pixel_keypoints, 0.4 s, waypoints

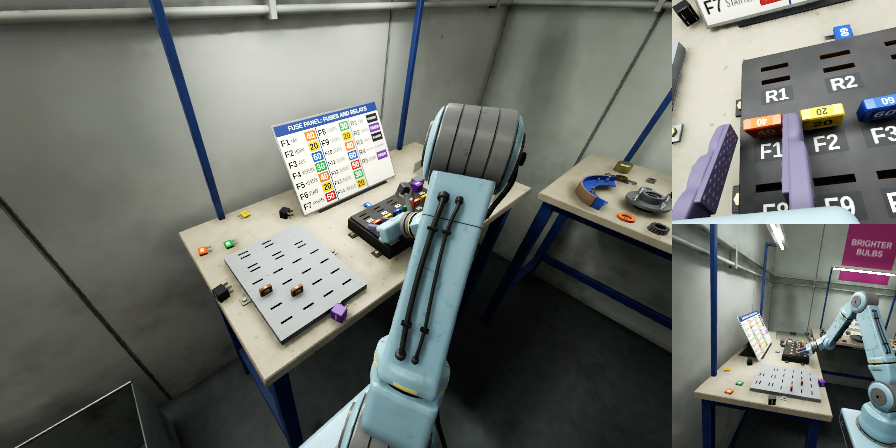R 133 -8 812, -56 -9 83, 78 -39 48, 38. Base. Head -38 38. Camera 561, 0 -78 -62

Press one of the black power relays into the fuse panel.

R589492457544495458562481465 B500500500
